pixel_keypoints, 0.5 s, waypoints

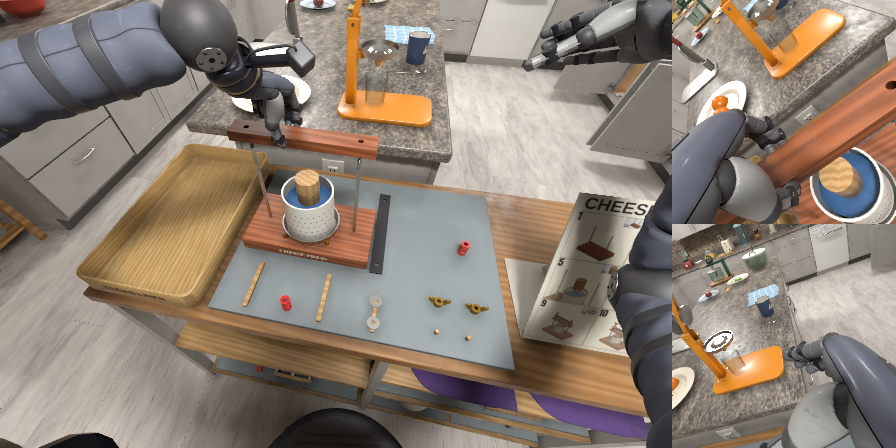R 292 -247 408, -67 1 74, 57 -64 52, 96, tips 15 -12 123, 21 106 124, 4 106 125, -13 107 122, -28 104 102. L -90 -153 512, 4 63 78, -27 75 -60, 34, tips 16 -34 123, 23 -84 126, 6 -83 125, -10 -42 56, -22 -42 51. Base. Head 2 51. Camera 598, 0 -63 -77

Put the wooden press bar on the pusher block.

R834164499t500500500 L435271512444385519453365501t502476490i500510499m501516496r500500500l500500500 B500500500 E500500
